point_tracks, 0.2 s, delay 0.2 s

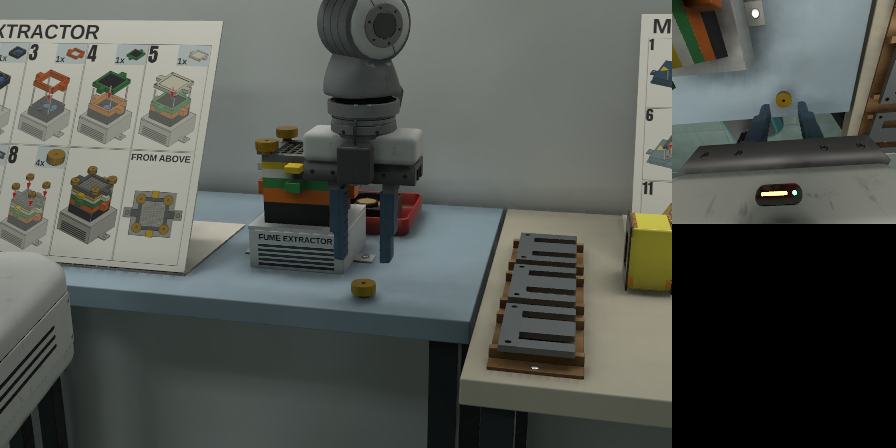R 28 24 892, 1 96 29, 97 7 -25, 36. Base. Camera 1141, -1 -96 -30
0: (362.6, 130.1, 0.857)
1: (335.9, 244.7, 0.899)
2: (389.9, 248.7, 0.885)
base: (0.000, 0.000, 0.000)

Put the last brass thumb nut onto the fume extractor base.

0: (361.7, 137.8, 0.859)
1: (336.0, 251.7, 0.901)
2: (389.8, 255.6, 0.887)
